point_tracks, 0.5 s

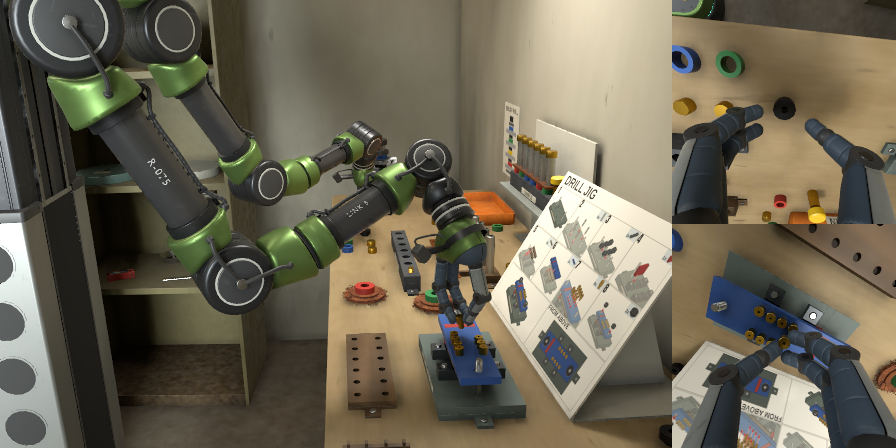R 200 140 970, 9 97 23, -53 -15 84, 1, tips 0 -10 145, 12 12 147, -12 3 144. L 81 -23 1711, 5 96 29, 0 -29 96, 45, tips 0 32 145, 12 -31 147, -12 -31 147. Base. Camera 531, -4 -96 -29
0: (459.3, 238.8, 0.943)
1: (467.3, 314.4, 0.962)
2: (458.1, 310.8, 0.979)
3: (0.000, -0.010, 0.145)
4: (0.012, 0.012, 0.147)
5: (-0.012, 0.003, 0.144)
10: (362.8, 172.3, 1.677)
11: (363.9, 211.6, 1.742)
12: (364.8, 218.1, 1.680)
13: (0.000, 0.032, 0.145)
14: (0.012, -0.031, 0.147)
15: (-0.012, -0.031, 0.147)
base: (0.000, 0.000, 0.000)

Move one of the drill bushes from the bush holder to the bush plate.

0: (472.9, 242.3, 0.981)
1: (481.9, 318.1, 0.978)
2: (471.4, 316.8, 0.993)
3: (0.000, -0.004, 0.143)
4: (0.012, 0.002, 0.143)
10: (362.7, 172.2, 1.677)
11: (363.7, 211.6, 1.743)
12: (364.7, 218.1, 1.679)
14: (0.012, -0.030, 0.147)
15: (-0.012, -0.030, 0.146)
